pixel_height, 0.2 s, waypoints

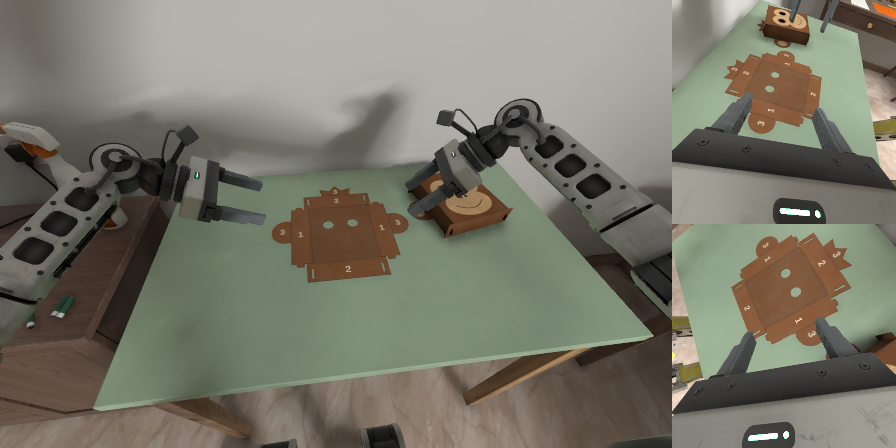R 158 368 417, -66 75 0, 14 12 98, 84. L -150 347 379, 84 50 21, 24 1 -97, 84. Base. Head -7 47. Camera 487, 0 73 68, 100 0 0

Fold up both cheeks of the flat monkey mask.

R405202081506485490496 L273210089497508509496 B500500500
